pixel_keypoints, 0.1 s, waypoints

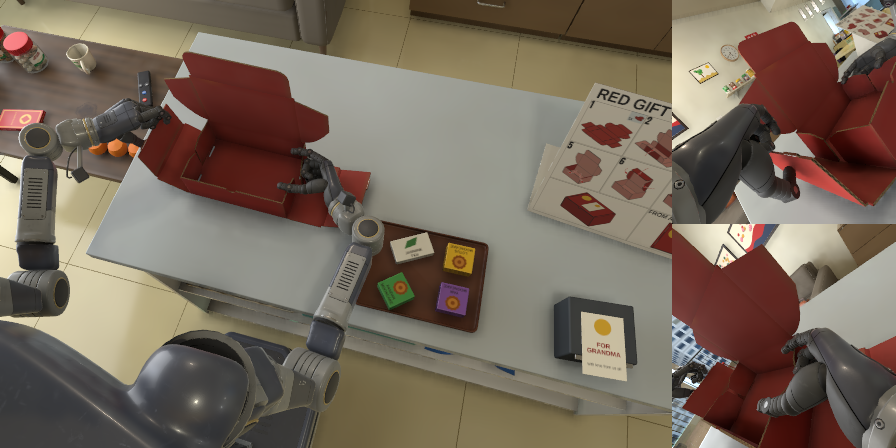R -101 -120 1014, -95 -19 27, 28 -89 36, 52, tips 23 2 125, 21 92 126, 6 44 73, -10 41 65, -21 40 58. L -390 -209 1025, 57 4 82, -68 58 45, 32, tips 15 -14 108, 16 -79 108, 7 -44 74, -10 -40 66, -21 -39 60. Base. Camera 952, -4 -39 -92

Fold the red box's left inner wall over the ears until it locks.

R504435511448445508459402511t493499499i494501500m500500500r500500499l501500499 L294343471340373473351353476t501500500i500500500m500500499r500500500l500500499 B500499500
